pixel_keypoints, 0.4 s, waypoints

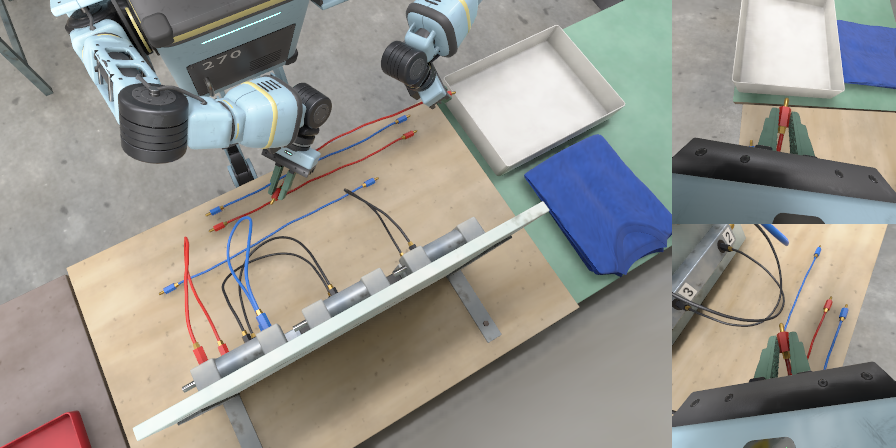R -131 -74 927, -37 79 49, -88 -46 7, 15. L 262 -316 996, 60 4 80, 33 90 -29, 15. Base. Camera 1853, 3 -30 -95

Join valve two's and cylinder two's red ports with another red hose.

R455399434452480436443479430 L564303416590356414590345412 B500500500
